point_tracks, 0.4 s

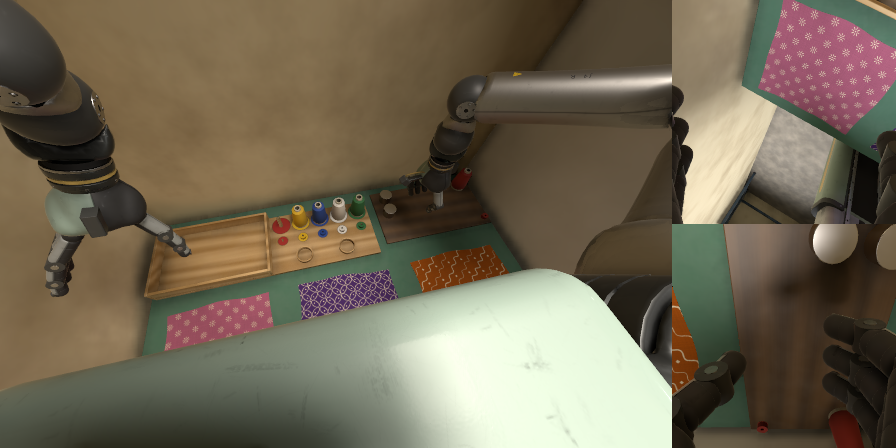R 266 -76 678, 8 47 88, -30 -83 47, 53, tips 0 -36 145, 23 35 146, 0 35 147, -23 34 146. L -336 60 363, -22 76 60, 82 -18 54, 126, tips 0 76 145, 23 -74 147, 0 -74 147, -23 -74 147. Base. Head -12 60. Camera 1492, 0 -50 -87
0: (435.3, 171.2, 0.572)
1: (428.8, 207.5, 0.660)
2: (417.2, 188.8, 0.695)
3: (0.000, -0.036, 0.145)
4: (0.023, 0.035, 0.146)
5: (0.000, 0.035, 0.147)
6: (-0.023, 0.034, 0.146)
10: (96.2, 198.2, 0.290)
11: (181.2, 248.7, 0.402)
12: (60.7, 273.7, 0.324)
13: (0.000, 0.076, 0.145)
14: (0.023, -0.074, 0.147)
15: (0.000, -0.074, 0.147)
16: (-0.023, -0.074, 0.147)
base: (0.000, 0.000, 0.000)
head: (-0.209, 1.046)

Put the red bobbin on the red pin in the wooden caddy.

0: (467.3, 172.6, 0.575)
1: (457.9, 208.6, 0.662)
2: (446.0, 189.6, 0.697)
5: (0.000, 0.034, 0.147)
6: (-0.023, 0.035, 0.146)
10: (96.4, 198.2, 0.290)
11: (181.3, 248.8, 0.402)
12: (60.7, 273.7, 0.324)
